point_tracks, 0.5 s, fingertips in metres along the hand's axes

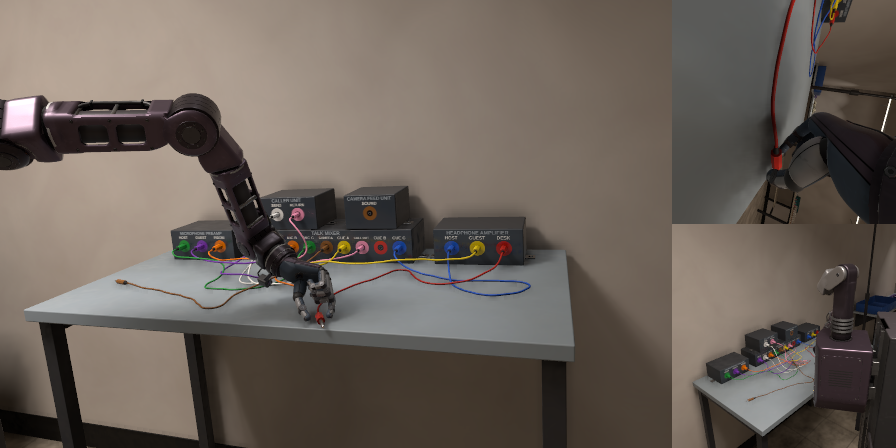R -32 162 1010, 17 75 -63, 99 -11 13, 16, tips 12 20 105, 12 59 106, 6 37 62, -8 34 55, -18 33 50. Base. Camera 363, -8 -98 -19
0: (308.1, 259.8, 1.086)
1: (307.3, 313.9, 1.008)
2: (326.8, 311.4, 1.012)
3 thumb: (0.012, 0.020, 0.105)
4 index: (0.012, 0.059, 0.106)
5 middle: (0.006, 0.037, 0.062)
6 ring: (-0.008, 0.034, 0.055)
7 little: (-0.018, 0.033, 0.050)
base: (0.000, 0.000, 0.000)

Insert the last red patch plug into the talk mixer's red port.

0: (308.4, 261.7, 1.086)
1: (309.2, 315.7, 1.008)
2: (325.3, 313.6, 1.012)
3 thumb: (0.012, 0.026, 0.105)
4 index: (0.012, 0.052, 0.106)
7 little: (-0.018, 0.033, 0.049)
